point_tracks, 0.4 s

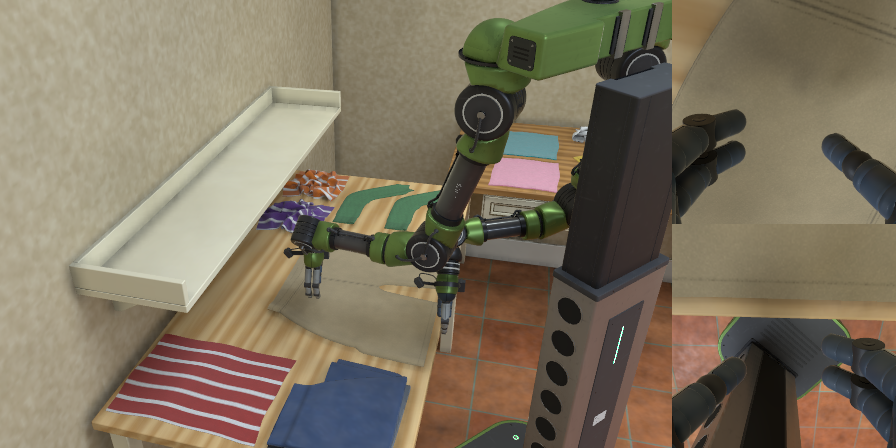R 290 257 1723, 2 86 51, 16 -51 85, 49, tips 0 -34 146, 12 32 146, -12 32 146. L -58 179 1853, 2 86 51, 16 -50 85, 50, tips 0 34 145, 12 -33 147, -12 -33 147. Base. Camera 1182, -2 -86 -51
0: (446.0, 282.7, 1.662)
1: (443.0, 327.5, 1.694)
2: (443.4, 311.1, 1.753)
3: (0.000, -0.034, 0.146)
4: (0.012, 0.032, 0.146)
5: (-0.012, 0.032, 0.146)
10: (313.2, 250.3, 1.792)
11: (317.2, 278.3, 1.883)
12: (312.6, 292.5, 1.824)
13: (0.000, 0.034, 0.145)
14: (0.012, -0.033, 0.147)
15: (-0.012, -0.033, 0.147)
base: (0.000, 0.000, 0.000)

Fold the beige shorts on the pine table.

0: (445.9, 282.7, 1.662)
1: (442.9, 327.5, 1.694)
2: (443.3, 311.0, 1.753)
4: (0.012, 0.033, 0.146)
5: (-0.012, 0.033, 0.146)
10: (313.2, 250.3, 1.792)
11: (317.1, 278.3, 1.883)
12: (312.6, 292.6, 1.824)
base: (-0.011, 0.075, -0.076)
